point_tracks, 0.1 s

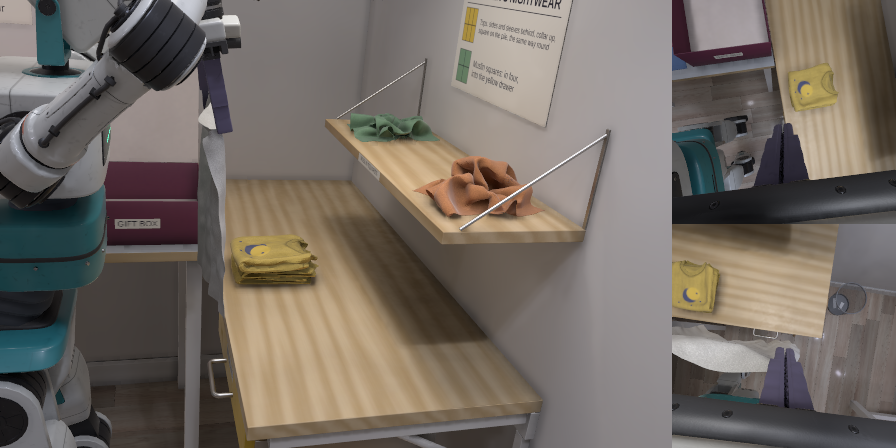R -181 -160 1054, 12 91 41, 26 37 -89, 2. L -250 -241 1294, -5 79 61, 97 -10 21, 2. Base. Camera 1504, 9 -93 -36
0: (208.1, 48.0, 1.004)
1: (222.0, 122.0, 1.063)
2: (223.3, 125.2, 1.044)
10: (204.3, 43.0, 1.221)
11: (214.2, 100.9, 1.296)
12: (203.0, 101.5, 1.292)
base: (0.000, 0.000, 0.000)

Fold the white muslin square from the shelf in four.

0: (207.9, 54.9, 1.008)
1: (221.7, 128.1, 1.068)
2: (223.2, 131.7, 1.046)
10: (204.2, 48.6, 1.225)
11: (214.7, 106.0, 1.300)
12: (202.1, 106.7, 1.295)
